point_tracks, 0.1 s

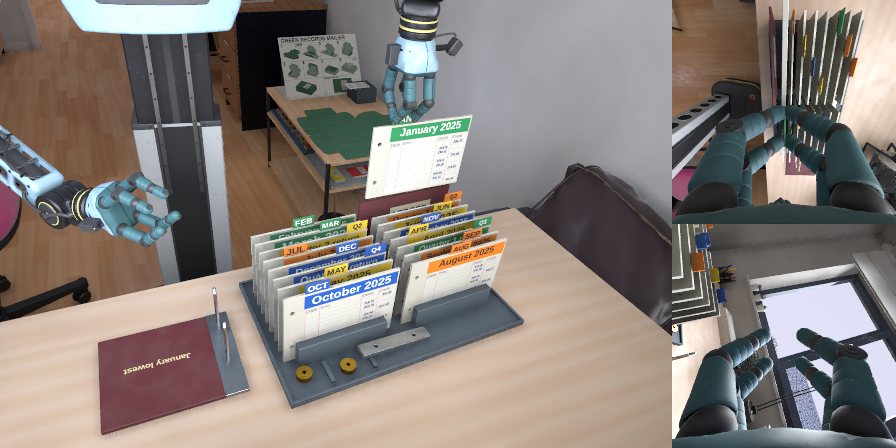R -268 -18 740, 89 7 -45, -24 -77 -59, 26, tips 19 -21 131, 19 21 131, -19 21 131, -19 -21 131. L 121 -193 862, -6 81 59, 41 55 -72, 0, tips 19 7 129, 19 -5 128, -19 -5 129, -19 6 129. Base. Camera 1438, 6 -81 -59
0: (104.3, 206.7, 0.794)
1: (164.7, 222.8, 0.753)
2: (151.1, 199.1, 0.727)
3: (0.019, -0.021, 0.131)
4: (0.019, 0.021, 0.131)
5: (-0.019, 0.021, 0.131)
6: (-0.019, -0.021, 0.131)
10: (414.3, 43.8, 0.792)
11: (406.5, 115.7, 0.855)
12: (400.7, 111.2, 0.869)
13: (0.019, 0.007, 0.129)
14: (0.019, -0.005, 0.128)
15: (-0.019, -0.005, 0.129)
16: (-0.019, 0.006, 0.129)
base: (0.000, 0.000, 0.000)

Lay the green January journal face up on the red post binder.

0: (101.6, 213.7, 0.751)
1: (174.6, 208.0, 0.728)
2: (156.5, 185.4, 0.699)
10: (412.3, 23.4, 0.764)
11: (395.9, 99.2, 0.823)
12: (392.0, 94.7, 0.838)
13: (0.019, -0.011, 0.119)
14: (0.019, 0.022, 0.109)
15: (-0.019, 0.023, 0.109)
16: (-0.019, -0.023, 0.108)
